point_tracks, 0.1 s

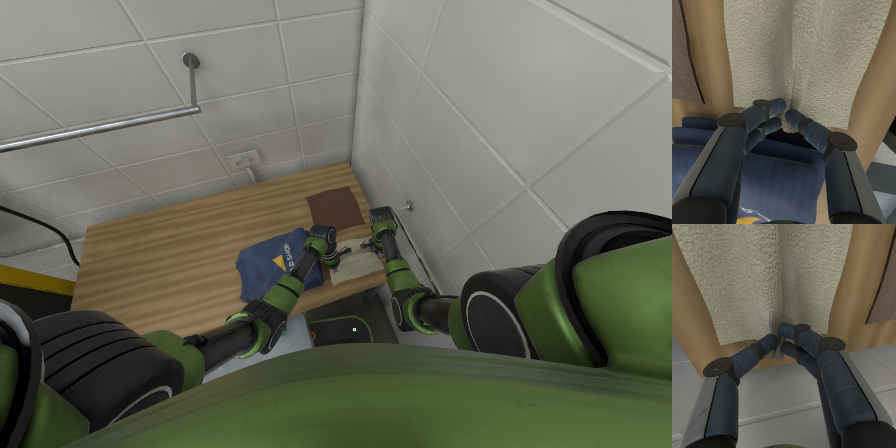R 174 110 1010, -6 32 95, -32 -90 29, 0, tips 0 -14 144, 12 2 147, -12 2 146. L -15 164 982, 4 28 96, 31 91 -27, 0, tips 0 10 145, 12 -6 147, -12 -9 146. Base. Head -8 62. Camera 1806, 0 -47 -88
0: (380.0, 240.8, 0.897)
1: (374.3, 249.4, 1.007)
2: (372.7, 245.2, 1.013)
3: (0.000, -0.014, 0.144)
4: (0.012, 0.002, 0.147)
5: (-0.012, 0.002, 0.146)
10: (330.0, 256.9, 0.867)
11: (332.4, 262.6, 0.979)
12: (331.0, 258.2, 0.985)
13: (0.000, 0.010, 0.145)
14: (0.012, -0.006, 0.147)
15: (-0.012, -0.009, 0.146)
base: (0.000, 0.000, 0.000)
head: (-0.138, 1.083)

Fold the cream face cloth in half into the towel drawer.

0: (380.8, 240.9, 0.892)
1: (374.8, 248.9, 1.003)
2: (373.2, 244.7, 1.009)
3: (0.000, -0.001, 0.138)
4: (0.012, -0.011, 0.139)
5: (-0.012, -0.009, 0.140)
10: (330.1, 257.2, 0.862)
11: (332.1, 262.4, 0.975)
12: (330.7, 258.0, 0.980)
13: (0.000, -0.007, 0.137)
14: (0.012, 0.009, 0.140)
15: (-0.012, 0.002, 0.141)
